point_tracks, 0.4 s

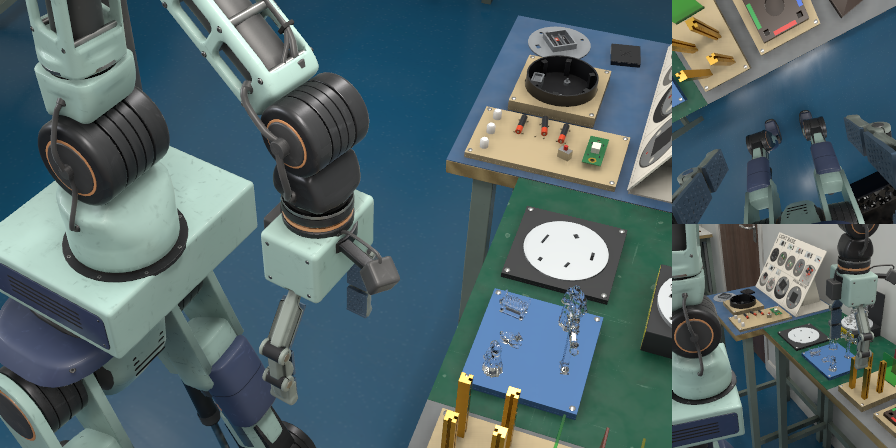R -13 123 1009, 2 73 68, -55 58 -60, 120. Base. Camera 1034, -2 -73 -69
0: (319.0, 262.2, 0.927)
1: (359.9, 302.5, 1.051)
2: (281.2, 393.9, 0.967)
base: (0.000, 0.000, 0.000)

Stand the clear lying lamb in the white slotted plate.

0: (386.9, 220.7, 0.966)
1: (404.4, 282.0, 1.072)
2: (363.4, 329.2, 1.024)
